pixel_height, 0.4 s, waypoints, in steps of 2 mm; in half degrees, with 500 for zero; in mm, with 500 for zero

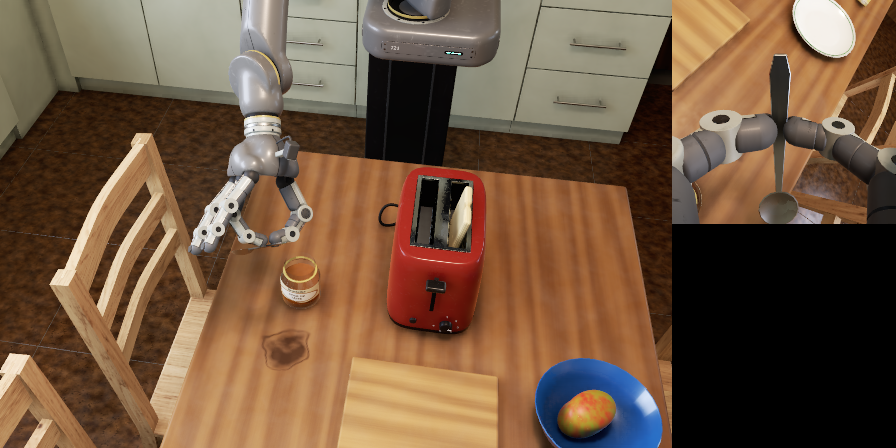R -108 827 748, 5 63 -78, -87 -36 -35, 3, tips 0 -17 158, 30 108 170, 0 10 160, -30 108 169. Camera 1849, 0 72 69, 100 0 0

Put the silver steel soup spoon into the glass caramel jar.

R278225514468538477497t500503499i500500500m500496497r500501500
